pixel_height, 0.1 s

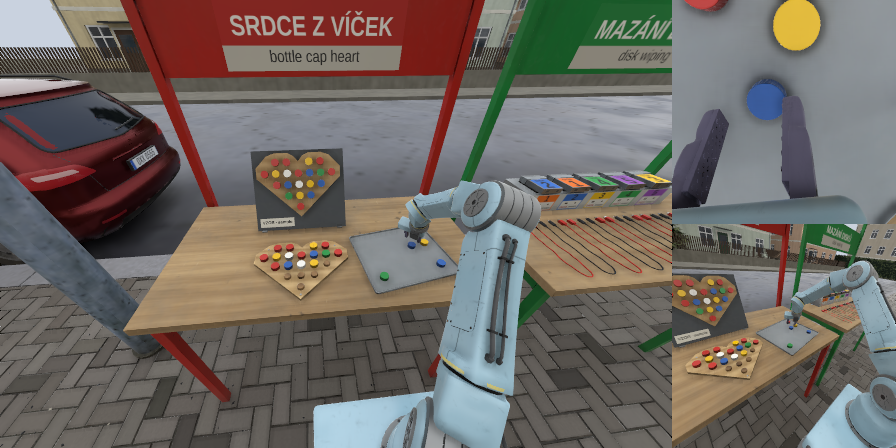R 328 603 671, 23 94 25, 77 -2 -64, 41. Base. Camera 658, 0 62 79, 100 0 0

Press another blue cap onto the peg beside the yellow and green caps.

R416238054500500500501
